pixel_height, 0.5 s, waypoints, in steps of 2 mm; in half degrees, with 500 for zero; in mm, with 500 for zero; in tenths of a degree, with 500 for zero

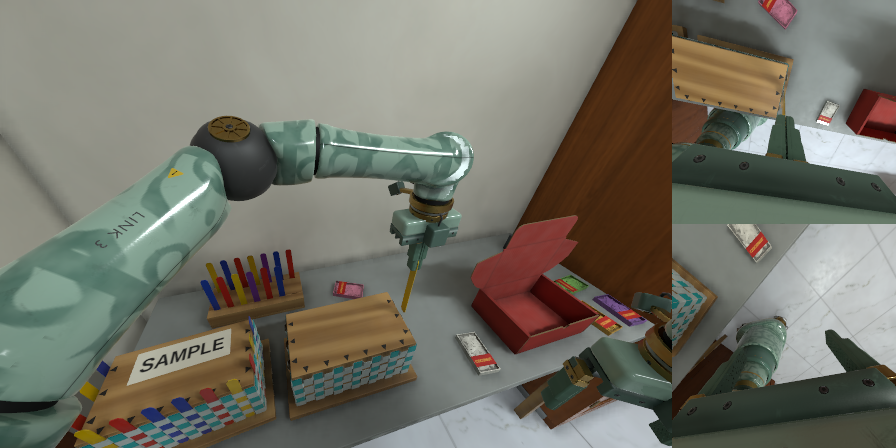R 357 373 110, 0 100 0, 95 0 -30, 110. L 161 319 340, 0 100 0, 97 0 25, 0. Base. Camera 1411, 0 55 84, 100 0 0

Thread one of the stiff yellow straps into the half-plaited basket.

R605413519500500500500 L411267540500501501499 B500500500
